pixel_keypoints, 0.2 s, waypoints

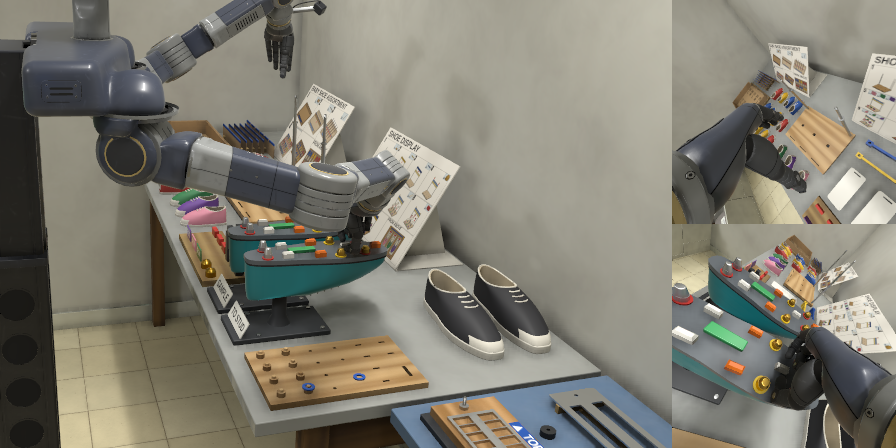R 21 50 1660, -12 91 39, -30 -40 86, 17, tips 17 24 106, 17 70 108, 6 43 73, -10 41 64, -22 40 57. L -133 -399 2076, -6 94 33, -1 33 -94, 96, tips 15 12 123, 21 -106 124, 4 -106 125, -13 -107 122, -28 -104 102. Base. Camera 753, 6 -94 -33

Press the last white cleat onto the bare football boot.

R517448498513535496506522500t500499500i500501500m500500500r501500501l500500500 L450199500446275500450265500 B500500500
